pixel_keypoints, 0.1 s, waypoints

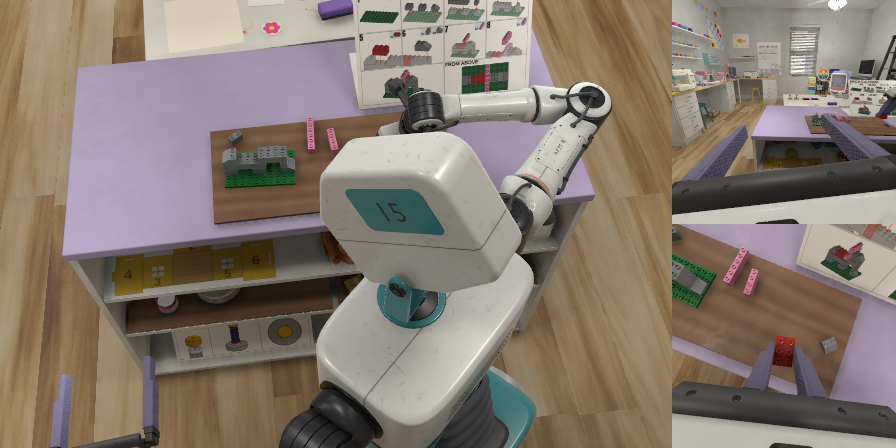R 134 -150 1599, -11 22 97, 93 -31 18, 31. L -363 240 1174, -14 -78 61, 97 -23 -6, 128. Base. Camera 2182, -1 -53 -85

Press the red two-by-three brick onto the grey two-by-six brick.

R554358499537390499545384497 L269833499 B500500500
